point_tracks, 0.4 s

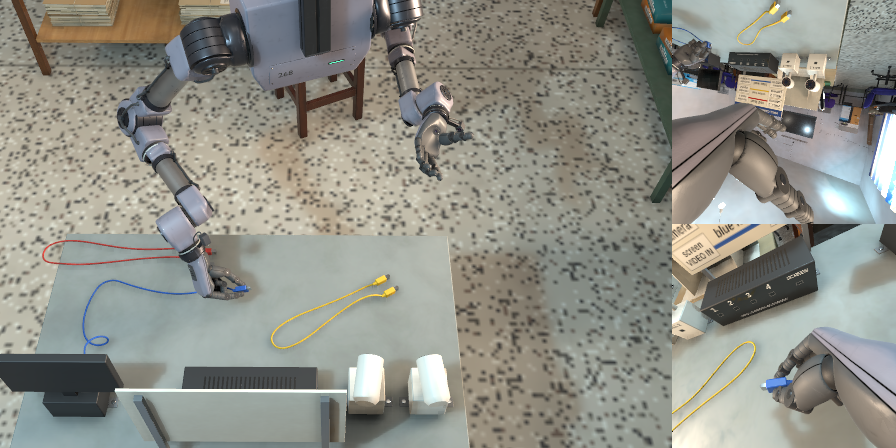R -237 159 1782, 81 26 53, -26 96 -8, 0, tips 14 36 124, 21 56 126, 5 45 62, -12 43 56, -28 40 51. L 268 -159 1686, 39 34 -86, 65 -76 0, 96, tips 15 12 123, 26 -105 124, 5 -106 125, -16 -106 122, -40 -102 103. Base. Camera 1605, 1 -59 -81
0: (192.9, 277.0, 1.718)
1: (238.8, 284.1, 1.782)
2: (236.6, 292.1, 1.781)
3: (0.014, 0.036, 0.124)
4: (0.021, 0.056, 0.126)
5: (0.005, 0.045, 0.062)
6: (-0.012, 0.043, 0.056)
7: (-0.028, 0.040, 0.051)
10: (425.6, 141.4, 1.788)
11: (467.9, 134.9, 1.685)
12: (435.2, 173.3, 1.686)
13: (0.015, 0.012, 0.123)
14: (0.026, -0.105, 0.124)
15: (0.005, -0.106, 0.125)
16: (-0.016, -0.106, 0.122)
17: (-0.040, -0.102, 0.103)
base: (0.000, 0.000, 0.000)

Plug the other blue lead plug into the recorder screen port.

0: (180.6, 293.4, 1.705)
1: (231.3, 299.7, 1.742)
2: (228.9, 307.0, 1.748)
3: (0.019, 0.054, 0.118)
4: (0.020, 0.038, 0.118)
5: (0.005, 0.044, 0.063)
6: (-0.012, 0.042, 0.056)
7: (-0.027, 0.040, 0.051)
10: (425.6, 141.5, 1.789)
11: (467.9, 135.0, 1.686)
12: (435.2, 173.3, 1.686)
